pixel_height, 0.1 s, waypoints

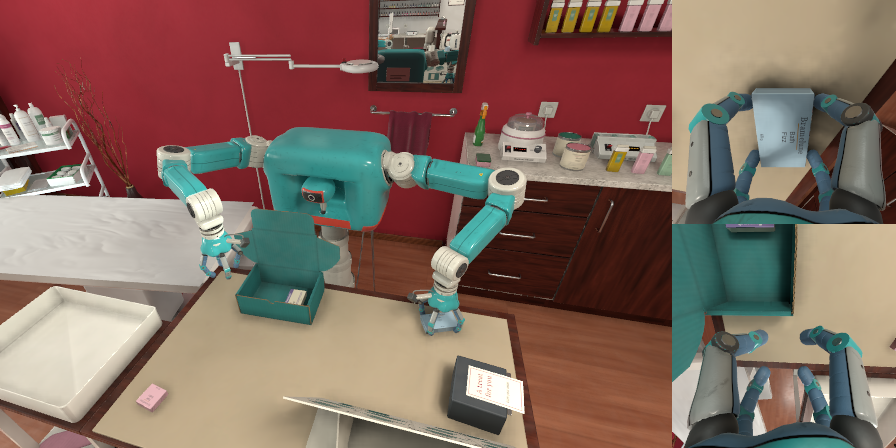R -343 643 749, 1 100 1, -85 2 -53, 51, tips 0 -32 123, 32 0 123, 0 32 123, -32 0 123. L 264 793 671, 0 100 0, -79 0 62, 85, tips 0 49 123, 49 0 123, 0 -49 123, -49 0 123. Base. Camera 817, -2 56 83, 100 4 0

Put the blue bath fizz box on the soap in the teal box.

R224268174500500500501t500500500i500500500m500500500r500500500 L438319024500500500490t500498500i491500500m500509500r509500500 B499500500
